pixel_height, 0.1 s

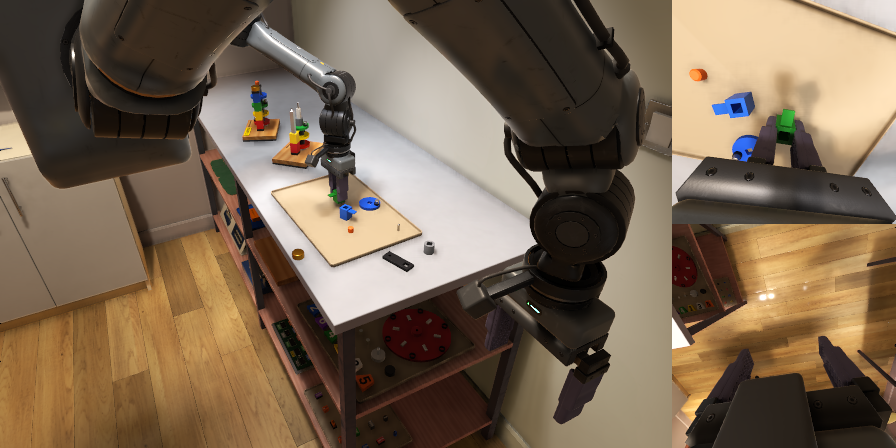R 201 427 328, 0 100 0, 43 0 -90, 94. L -12 644 1082, 1 100 0, -55 0 84, 23. Base. Camera 686, -2 57 82, 100 3 0

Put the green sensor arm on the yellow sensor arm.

R529370259 L337185063500517500477 B500500500
